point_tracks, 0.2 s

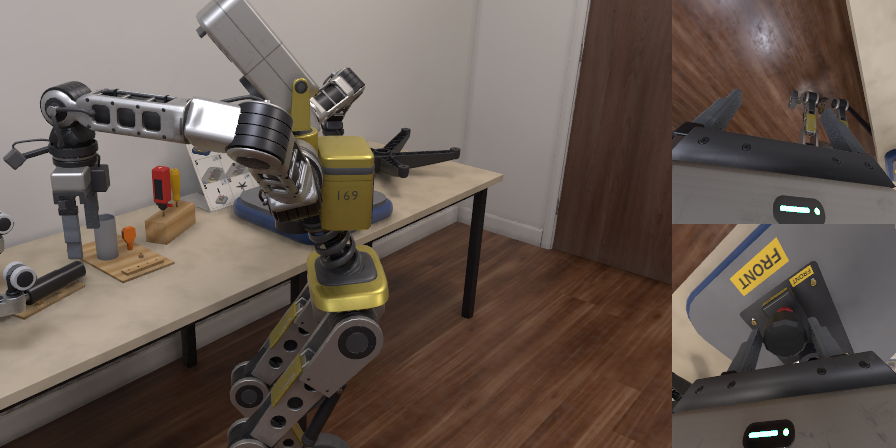R -13 -160 2261, -3 93 38, -88 16 -45, 64. L -398 18 1099, -3 93 38, -10 -38 92, 110. Base. Camera 1528, 2 -93 -38
0: (332.0, 138.0, 2.216)
1: (342.5, 172.2, 2.280)
2: (319.6, 175.5, 2.243)
10: (74.6, 161.6, 1.054)
11: (92.2, 219.1, 1.159)
12: (73.4, 251.5, 1.040)
base: (0.000, 0.000, 0.000)

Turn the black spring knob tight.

0: (331.8, 138.0, 2.216)
1: (342.6, 172.3, 2.281)
2: (319.2, 175.6, 2.242)
10: (74.6, 161.5, 1.054)
11: (92.3, 219.0, 1.159)
12: (73.4, 251.5, 1.040)
